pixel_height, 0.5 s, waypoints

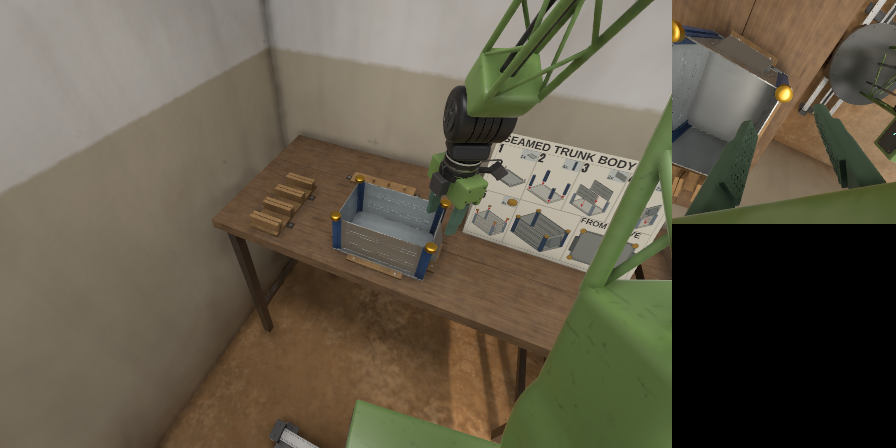R 226 483 466, 0 100 0, 34 0 -94, 60. Camera 706, 0 73 69, 100 0 0

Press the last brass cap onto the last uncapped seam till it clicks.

done
